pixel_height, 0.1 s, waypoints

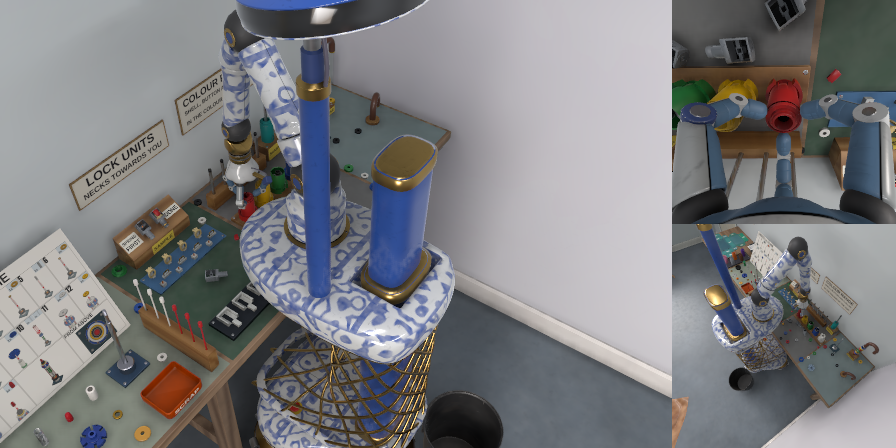R -255 1296 1349, 0 100 0, -91 0 -41, 40, tips 0 -29 132, 24 14 132, -24 13 132. Base. Camera 1376, 0 72 69, 100 0 0

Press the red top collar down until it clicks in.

R244193096499500500500t500500500i500500500m500501501
